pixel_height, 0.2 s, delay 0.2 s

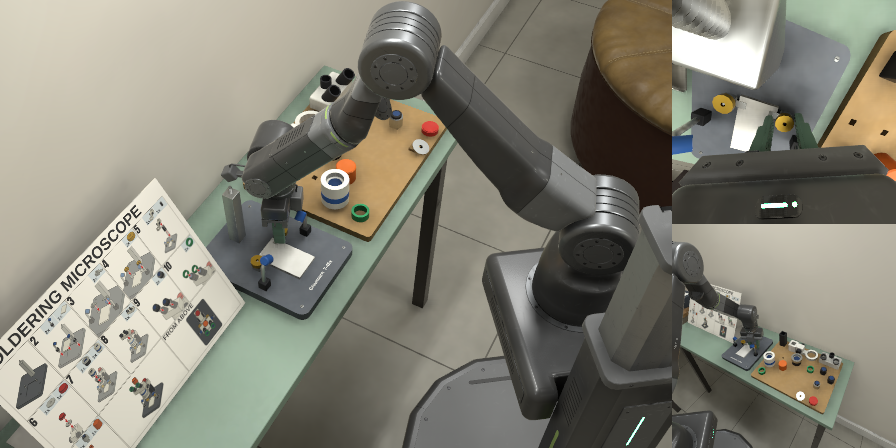R -114 1210 993, -1 100 0, 9 0 100, 30. Base. Camera 1236, -1 77 64, 100 1 0

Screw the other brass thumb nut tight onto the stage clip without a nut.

R280228027501404500492 B500500500
